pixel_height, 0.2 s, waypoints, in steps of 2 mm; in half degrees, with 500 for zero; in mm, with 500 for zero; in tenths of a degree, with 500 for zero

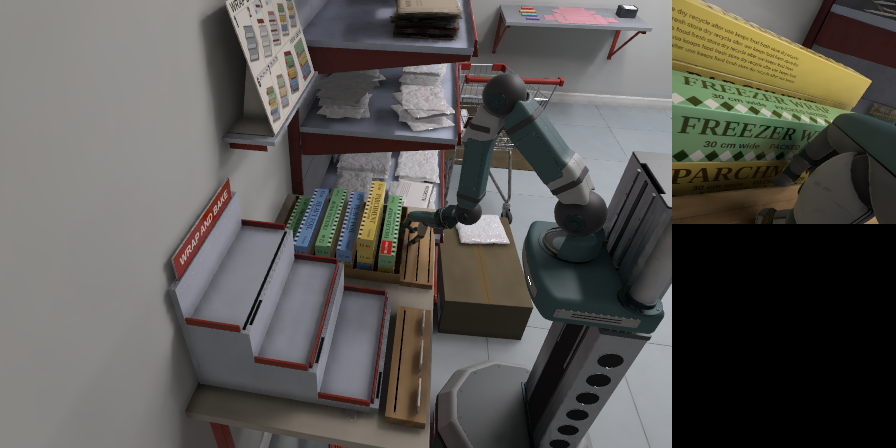R 225 957 1130, -35 93 -2, -57 -20 80, 10, tips 15 31 124, 15 68 126, 6 44 75. Base. Camera 1845, 0 62 78, 100 1 0

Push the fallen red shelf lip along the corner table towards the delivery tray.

R412238444499502498490t500499500i501488497 B500500500
